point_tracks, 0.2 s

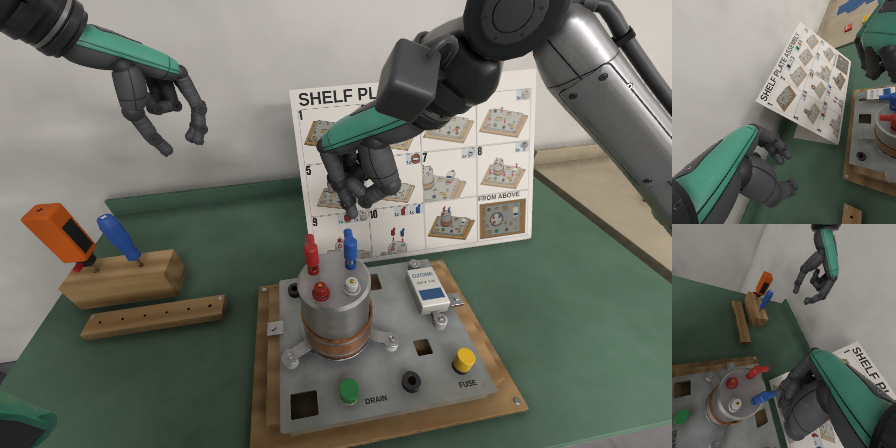R 21 -18 335, 4 75 66, -81 -37 46, 0, tips 21 44 80, 17 47 124, 6 44 74, -10 40 66, -22 39 59. L -210 -114 381, 4 75 66, -59 55 -59, 26, tips 15 -26 124, 24 -67 125, 6 -67 125, -10 -40 66, -21 -40 59. Base. Head 16 34. Camera 493, -4 -75 -66
0: (352.9, 102.9, 0.255)
1: (359.6, 210.7, 0.330)
2: (345.4, 204.9, 0.339)
3: (0.021, 0.044, 0.080)
4: (0.017, 0.047, 0.124)
5: (0.006, 0.044, 0.074)
6: (-0.010, 0.040, 0.066)
7: (-0.022, 0.039, 0.059)
10: (132.3, 31.4, 0.302)
11: (162.0, 145.0, 0.367)
12: (193.4, 132.0, 0.395)
13: (0.015, -0.026, 0.124)
14: (0.024, -0.067, 0.125)
15: (0.006, -0.067, 0.125)
16: (-0.010, -0.040, 0.066)
17: (-0.021, -0.040, 0.059)
base: (0.000, 0.000, 0.000)
head: (0.280, 0.595)

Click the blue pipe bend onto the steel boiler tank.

0: (352.7, 123.2, 0.267)
1: (359.4, 223.0, 0.341)
2: (345.4, 216.9, 0.351)
3: (0.022, 0.045, 0.081)
4: (0.017, 0.048, 0.125)
10: (132.1, 31.2, 0.302)
11: (161.9, 144.9, 0.367)
12: (193.3, 132.0, 0.394)
head: (0.282, 0.595)
